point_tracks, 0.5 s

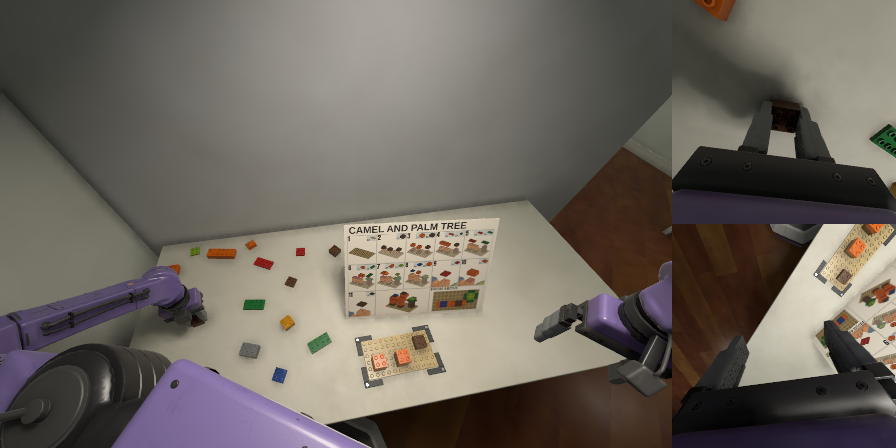R 394 208 418, 0 65 76, -81 -45 38, 94. L -412 279 760, 0 65 76, 91 -31 27, 31. Base. Camera 1538, 0 -65 -76
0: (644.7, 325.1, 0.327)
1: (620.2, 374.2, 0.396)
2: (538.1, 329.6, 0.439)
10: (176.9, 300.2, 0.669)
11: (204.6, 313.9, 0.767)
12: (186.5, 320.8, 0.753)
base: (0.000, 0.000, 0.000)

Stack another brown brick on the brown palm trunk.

0: (644.9, 325.1, 0.327)
1: (620.3, 374.3, 0.396)
2: (538.2, 329.7, 0.440)
10: (205.1, 298.8, 0.642)
11: (228.3, 312.7, 0.741)
12: (214.2, 320.8, 0.726)
